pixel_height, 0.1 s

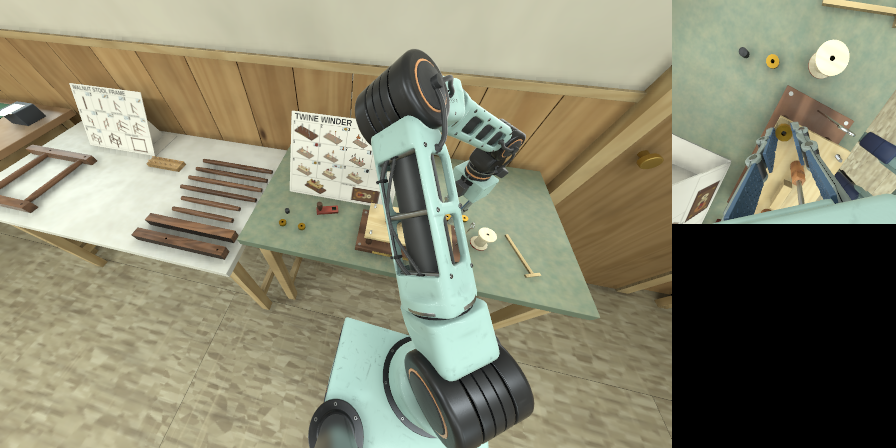R 368 581 442, 1 100 2, 50 1 -87, 26. Base. Camera 691, 0 82 57, 100 0 0

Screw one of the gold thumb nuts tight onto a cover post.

R448213109500500500474 B500500500
